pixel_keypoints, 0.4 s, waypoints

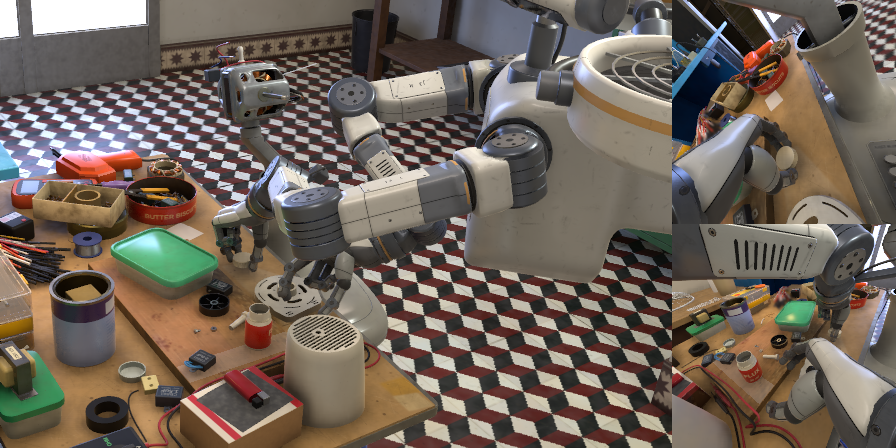R -48 119 1391, -50 85 -18, -80 -37 47, 59, tips 15 10 124, 24 83 125, 6 83 125, -10 40 66, -21 39 59. L -162 60 1573, -8 88 46, 73 36 -57, 32, tips 14 -22 124, 24 -69 125, 6 -70 125, -10 -43 56, -22 -42 51. Camera 826, 9 -88 -47

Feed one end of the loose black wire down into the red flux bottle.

R506515500488628501450599499t500500500i500500500m500500500r500500500l500500500 L408417473418523471392502477t501506500i500493500m500494500r500502506l501502505
